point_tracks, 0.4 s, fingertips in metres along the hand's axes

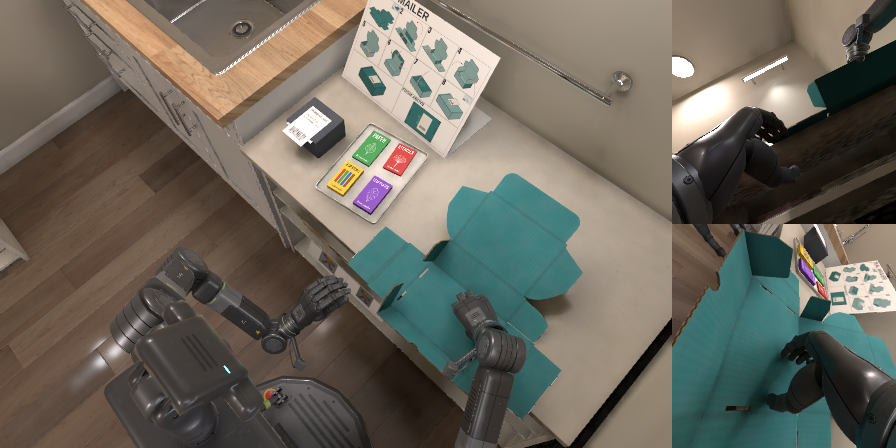R 308 227 1182, 31 34 89, -43 -78 45, 65, tips 15 7 124, 21 86 125, 4 87 126, -13 87 122, -28 89 109. L 21 181 1317, 89 -39 23, -1 49 87, 54, tips 15 -12 124, 21 -82 125, 4 -82 125, -13 -82 122, -27 -85 109. Base. Camera 1979, -9 -45 -89
0: (465.7, 313.2, 1.076)
1: (480.6, 339.1, 1.164)
2: (460.2, 306.9, 1.201)
3 thumb: (0.015, 0.007, 0.124)
4 index: (0.021, 0.086, 0.125)
5 middle: (0.004, 0.087, 0.126)
6 ring: (-0.013, 0.087, 0.122)
7 little: (-0.028, 0.089, 0.109)
10: (300.4, 314.7, 1.289)
11: (342.9, 299.6, 1.349)
12: (343.6, 288.8, 1.285)
13 thumb: (0.015, -0.012, 0.124)
14 index: (0.021, -0.082, 0.125)
15 middle: (0.004, -0.082, 0.125)
16 ring: (-0.013, -0.082, 0.122)
17 little: (-0.027, -0.085, 0.109)
base: (0.000, 0.000, 0.000)

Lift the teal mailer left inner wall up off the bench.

0: (464.0, 313.9, 1.087)
1: (479.8, 341.4, 1.171)
2: (458.9, 308.9, 1.213)
4 index: (0.024, 0.091, 0.126)
10: (308.5, 307.2, 1.296)
11: (350.3, 292.4, 1.357)
12: (351.4, 281.2, 1.292)
17 little: (-0.027, -0.084, 0.109)
